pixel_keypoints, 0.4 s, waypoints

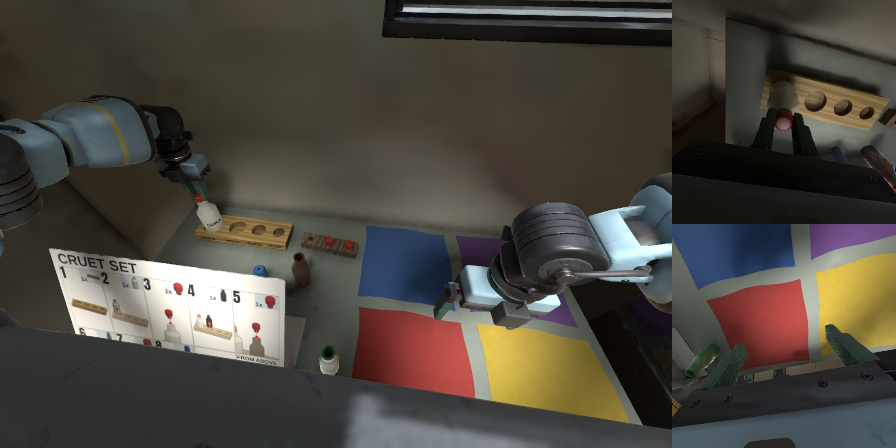R 241 161 426, 0 67 74, 99 10 -9, 110. L -383 -81 688, 1 67 74, 99 10 -10, 23. Base. Head 8 48. Camera 1408, 0 -67 -74

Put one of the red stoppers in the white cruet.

R672585502598628501676644501 L347410526369463523363462520 B499500500
